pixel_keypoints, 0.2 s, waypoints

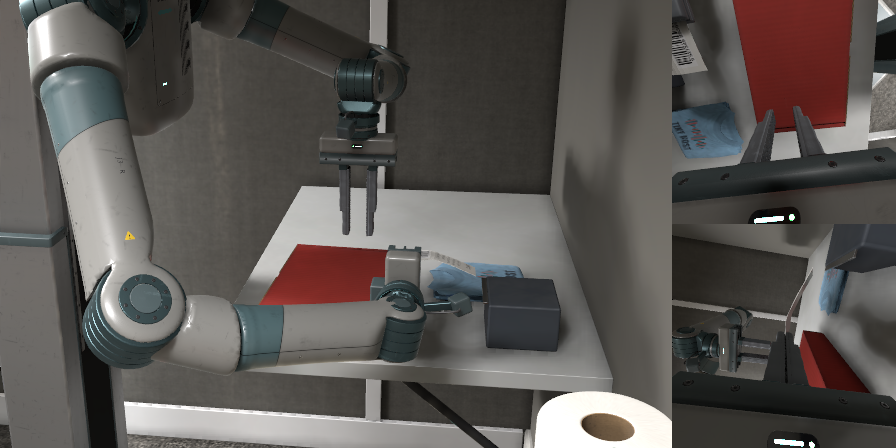R 117 54 1362, 15 -32 93, 0 95 33, 0. L 39 6 1518, 0 94 33, -99 -5 14, 30. Base. Camera 634, 0 -94 -33

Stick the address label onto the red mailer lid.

R538587506547532504546554506 L522405500 B500500500
